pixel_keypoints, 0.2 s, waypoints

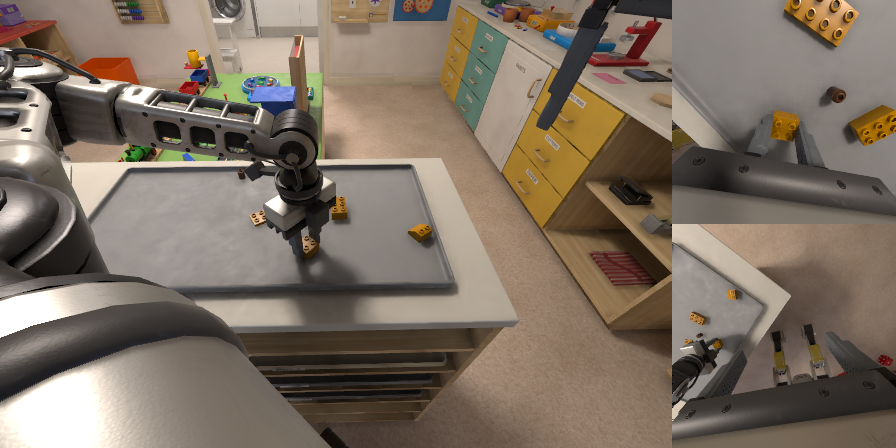R 228 -67 222, 0 70 72, 76 46 -45, 110. L -53 36 531, 0 70 72, 67 -53 52, 30. Base. Head 40 46. Camera 430, 0 -70 -72

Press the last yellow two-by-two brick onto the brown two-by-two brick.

R914087498 L462428450472507445464517473 B500500500 E499500
